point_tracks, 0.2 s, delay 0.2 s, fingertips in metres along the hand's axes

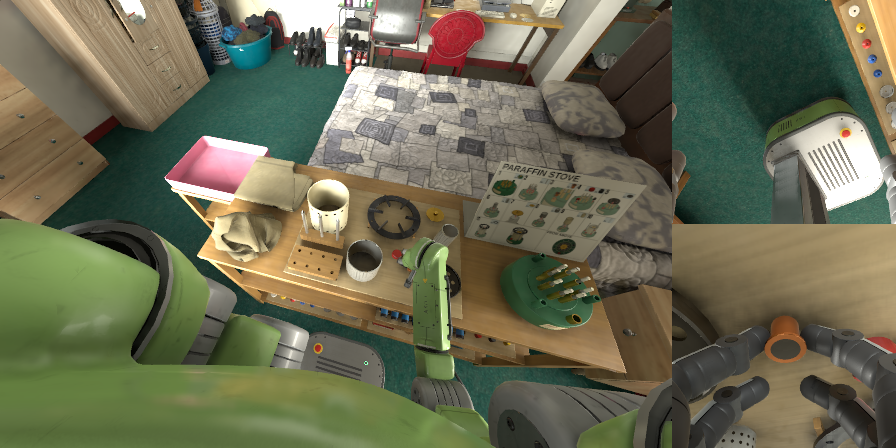R 275 142 801, 17 24 95, -87 -42 26, 17, tips 18 -15 146, 18 18 146, -18 18 146, -18 -18 146. L -496 287 677, 0 53 85, 70 -60 38, 126, tips 18 74 147, 18 -74 147, -18 -74 147, -18 74 147. Base. Camera 785, 0 -53 -85
0: (418.2, 259.7, 0.687)
1: (417.0, 265.1, 0.796)
2: (407.1, 260.2, 0.806)
3 thumb: (0.018, -0.015, 0.146)
4 index: (0.018, 0.018, 0.146)
5 middle: (-0.018, 0.018, 0.146)
6 ring: (-0.018, -0.018, 0.146)
10: (142.2, 309.8, 0.575)
11: (193.8, 300.1, 0.705)
12: (146.4, 337.0, 0.650)
13 thumb: (0.018, 0.074, 0.147)
14 index: (0.018, -0.074, 0.147)
15 middle: (-0.018, -0.074, 0.147)
16 ring: (-0.018, 0.074, 0.147)
base: (0.000, 0.000, 0.000)

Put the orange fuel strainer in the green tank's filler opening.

3 thumb: (0.018, -0.016, 0.147)
5 middle: (-0.018, 0.012, 0.146)
6 ring: (-0.018, -0.012, 0.146)
10: (142.2, 309.8, 0.575)
11: (193.9, 300.1, 0.705)
12: (146.4, 336.9, 0.650)
